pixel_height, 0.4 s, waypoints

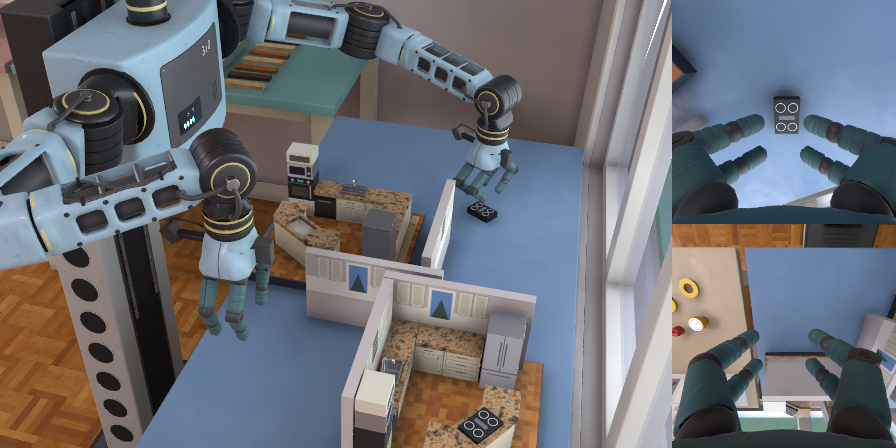R -130 667 729, 0 100 0, 26 0 96, 50, tips 19 -33 131, 19 33 131, -19 33 131, -19 -33 131. L 291 848 1261, -2 100 0, 75 1 66, 33, tips 19 25 109, 19 -25 109, -19 -25 109, -19 24 110. Base. Camera 894, 0 59 81, 100 0 0

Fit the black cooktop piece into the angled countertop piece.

R237309227500500500501t500500500r500500500 L482213002500499498501t500500500i500500500m500500500r500500500 B500500500
